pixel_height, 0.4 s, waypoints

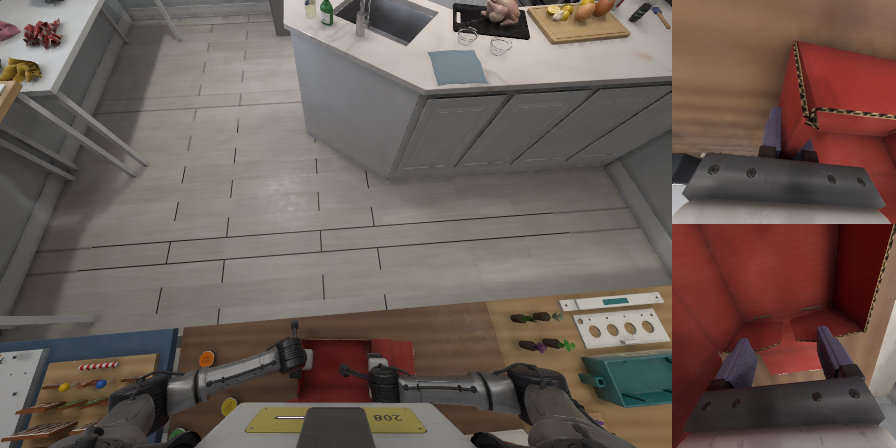R 121 837 -176, -1 100 0, 2 0 100, 74. L -116 878 -161, 6 96 -28, 100 -6 -1, 11. Base. Head 0 69. Camera 924, 0 93 36, 100 0 0

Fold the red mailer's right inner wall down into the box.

R373369082498500500499 L301362045500501505489 B500500500
